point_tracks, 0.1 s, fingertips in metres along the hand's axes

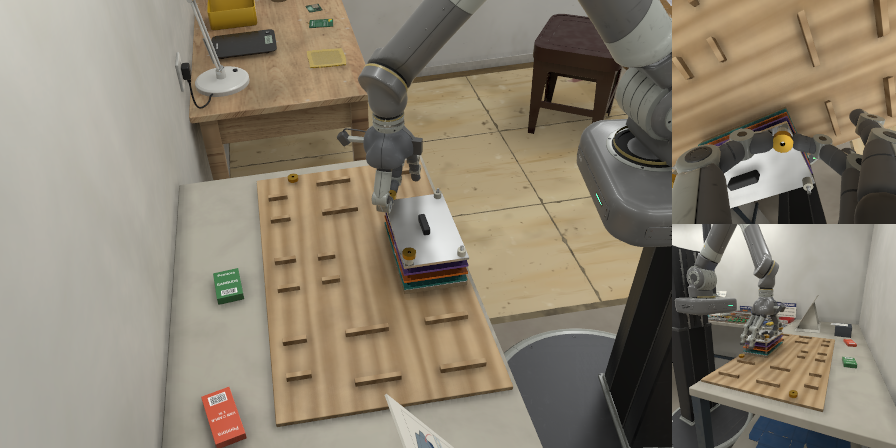R 112 -53 1391, 7 76 64, 32 -63 71, 19, tips 0 -24 157, 30 94 176, 0 18 160, -30 95 176. Base. Camera 966, -7 -76 -65
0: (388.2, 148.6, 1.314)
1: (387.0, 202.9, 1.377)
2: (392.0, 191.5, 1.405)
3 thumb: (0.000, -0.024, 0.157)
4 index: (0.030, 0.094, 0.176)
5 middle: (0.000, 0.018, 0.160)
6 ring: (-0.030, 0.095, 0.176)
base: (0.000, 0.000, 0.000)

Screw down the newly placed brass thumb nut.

0: (388.8, 148.6, 1.314)
1: (386.3, 200.2, 1.384)
2: (393.6, 194.3, 1.398)
3 thumb: (0.000, -0.019, 0.155)
5 middle: (0.000, 0.011, 0.157)
